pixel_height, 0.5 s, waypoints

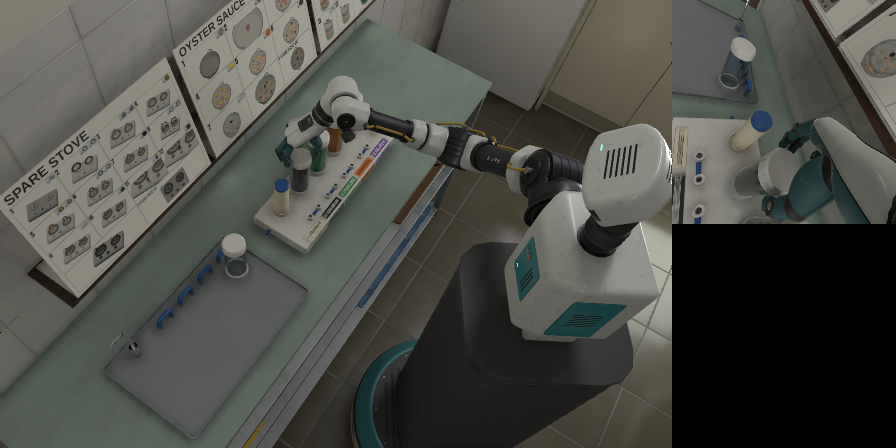R 7 1297 966, 1 100 2, -95 1 -31, 63, tips 15 8 124, 23 86 126, 7 86 125, -10 40 66, -21 40 59. Base. Camera 1485, 6 86 51, 100 -8 0

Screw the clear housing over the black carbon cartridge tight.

R300156188498401500501t500500500i500500500r500500500l500500499 B500500500
